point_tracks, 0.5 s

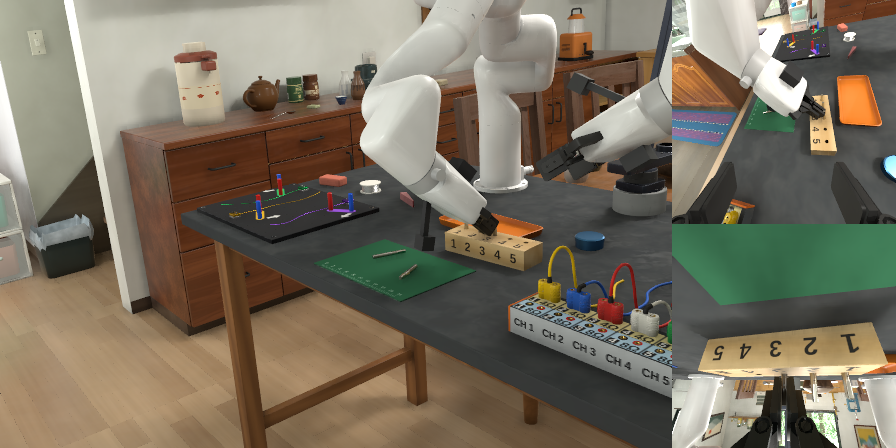R 256 -5 1206, 71 50 50, -45 -22 86, 4. L 335 -83 1023, -63 46 63, 68 -6 73, 89. Camera 454, -8 -95 -31
0: (438.6, 183.7, 1.146)
1: (486.6, 221.8, 1.195)
2: (477.7, 218.7, 1.217)
10: (635.2, 122.5, 0.948)
11: (577.4, 166.9, 1.063)
12: (545.1, 167.3, 0.983)

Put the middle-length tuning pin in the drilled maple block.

0: (438.9, 183.5, 1.146)
1: (489.4, 222.7, 1.189)
2: (475.4, 217.8, 1.223)
